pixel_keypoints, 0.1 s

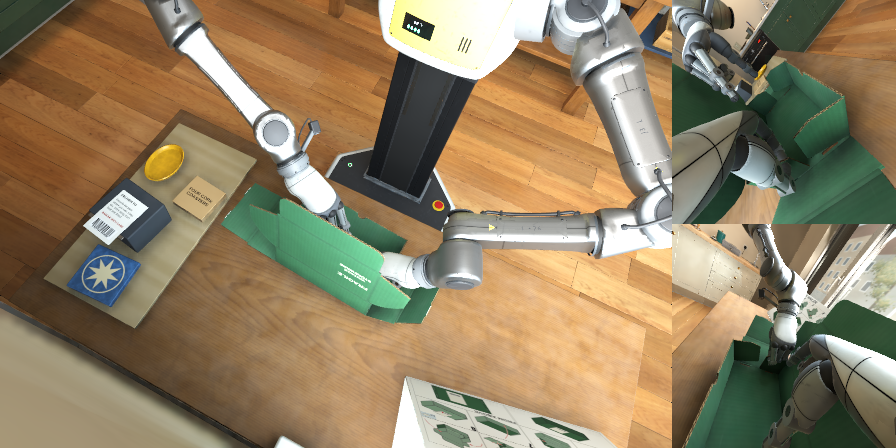R -14 -1 961, 11 57 81, 63 59 -50, 73, tips 9 -10 133, 17 111 134, 6 47 80, -11 43 72. L 98 140 999, -20 62 76, 86 48 -16, 0, tips 18 -43 121, 20 -57 121, 7 -48 67, -11 -47 61. Base. Camera 989, 9 -46 -88

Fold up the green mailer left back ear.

R474440507479476507501514497t500500500i500499500m500500500r500501499 L558549506547597506539590506t502474487i506524482m500500500r500500500 B500500500
